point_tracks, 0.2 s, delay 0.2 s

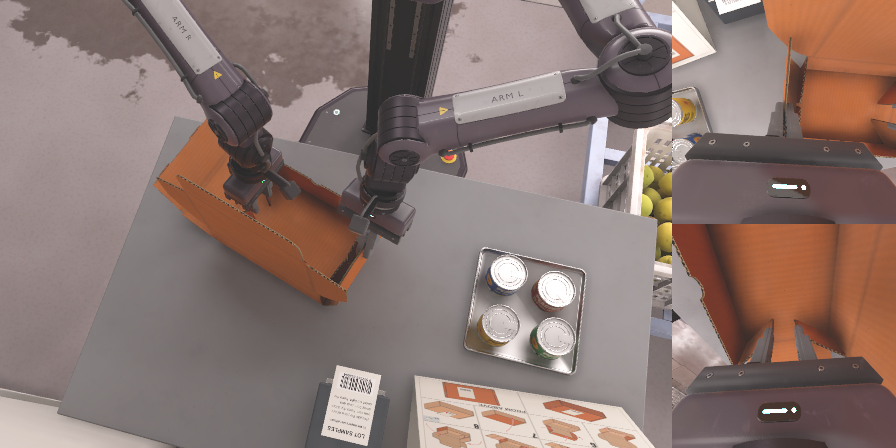R -142 -46 1142, -1 40 92, -55 76 -34, 30. L 49 41 1031, -15 65 74, -84 -48 25, 2. Base. Camera 1119, -2 -36 -93
0: (251.4, 167.2, 1.031)
1: (266.8, 188.2, 1.150)
2: (250.8, 208.2, 1.133)
10: (378.6, 199.0, 0.942)
11: (358.7, 244.3, 1.034)
12: (370.0, 250.7, 1.028)
base: (0.000, 0.000, 0.000)

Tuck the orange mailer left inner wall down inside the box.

0: (251.7, 169.2, 1.041)
1: (266.8, 190.2, 1.160)
2: (251.0, 210.0, 1.142)
10: (346.7, 180.6, 0.949)
11: (332.1, 228.8, 1.042)
12: (352.9, 239.5, 1.026)
